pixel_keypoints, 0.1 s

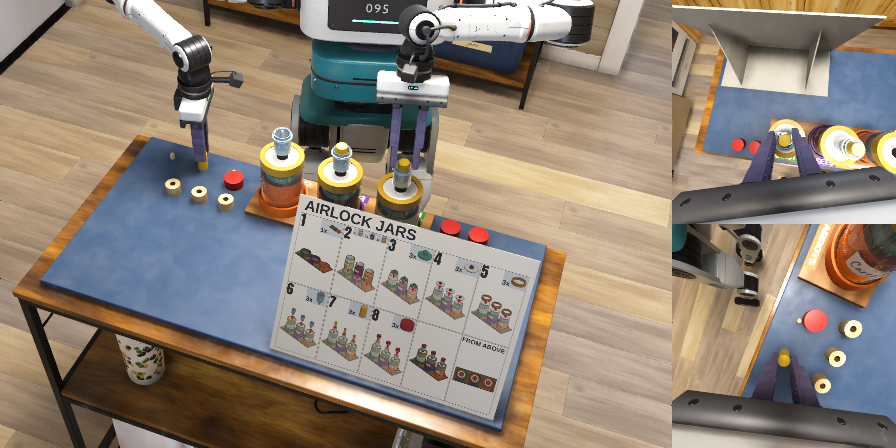R -294 -158 1860, -4 69 73, -8 72 -69, 21. L 130 -119 1609, -6 89 45, -100 -8 3, 30. Base. Camera 1318, 4 -68 -73

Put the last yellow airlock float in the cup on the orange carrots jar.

R362325499367383497364396501 L573312498554401498580404498 B500500500
